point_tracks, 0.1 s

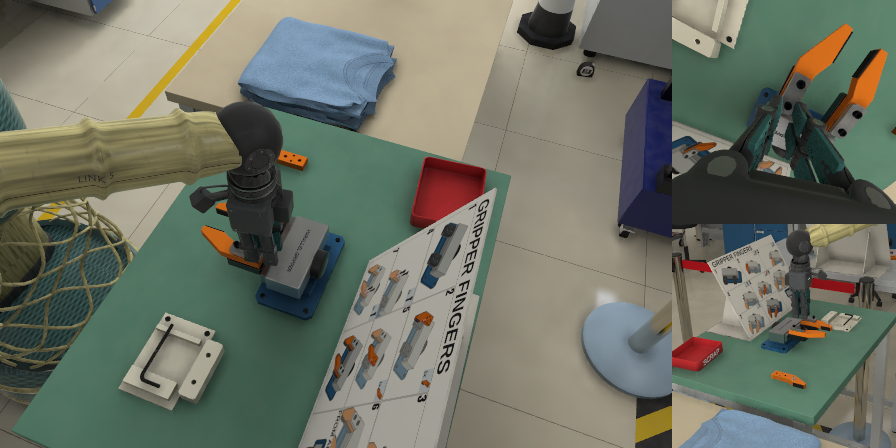R -111 36 818, -2 59 81, 17 -79 59, 16. Camera 787, 2 -59 -81
0: (254.4, 196.8, 0.722)
1: (259.2, 256.1, 0.808)
2: (265.2, 236.8, 0.829)

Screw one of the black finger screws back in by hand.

0: (254.7, 193.5, 0.726)
1: (265.0, 252.2, 0.813)
2: (259.4, 233.6, 0.833)
